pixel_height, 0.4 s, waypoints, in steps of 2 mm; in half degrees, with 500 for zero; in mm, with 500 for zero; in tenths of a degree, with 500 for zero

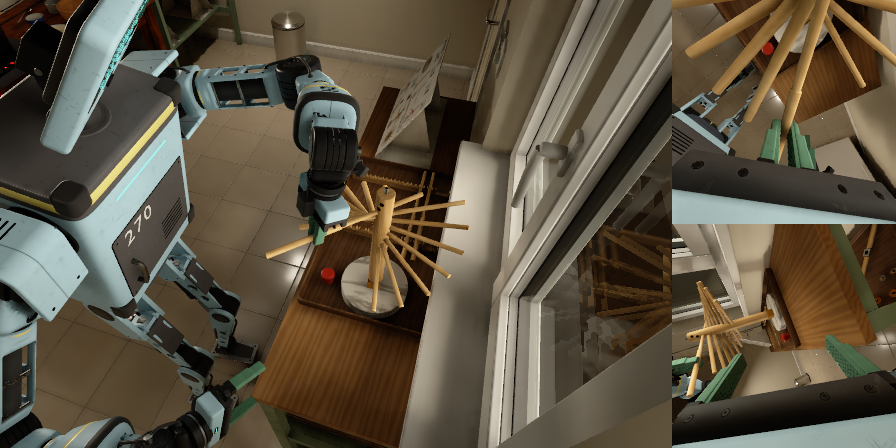R -171 858 268, 63 37 68, -25 93 -27, 110. L -43 654 495, -17 98 -9, 46 0 -89, 11. Base. Camera 1815, -1 78 62, 100 1 0

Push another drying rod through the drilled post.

R253386479 L340224580500499500489 B500500500
